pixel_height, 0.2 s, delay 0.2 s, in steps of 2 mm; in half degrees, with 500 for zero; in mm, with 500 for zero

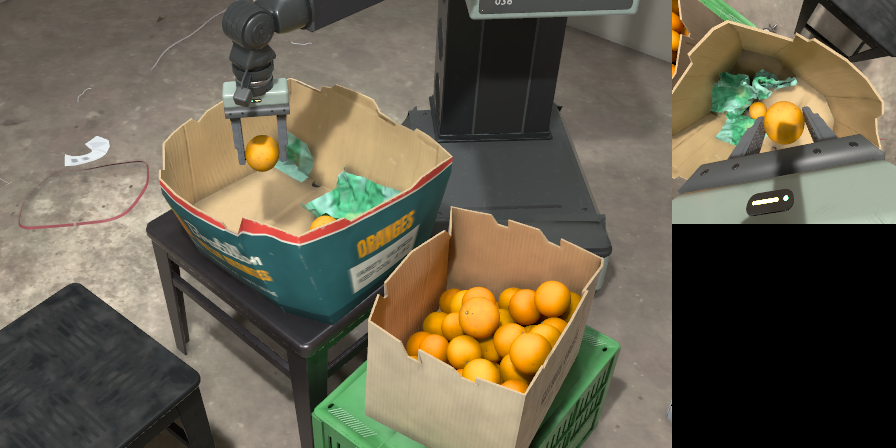R -163 875 1190, -1 100 0, -100 -1 -9, 63. Camera 1563, -2 66 75, 100 3 0

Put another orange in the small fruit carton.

R282163346486511512494
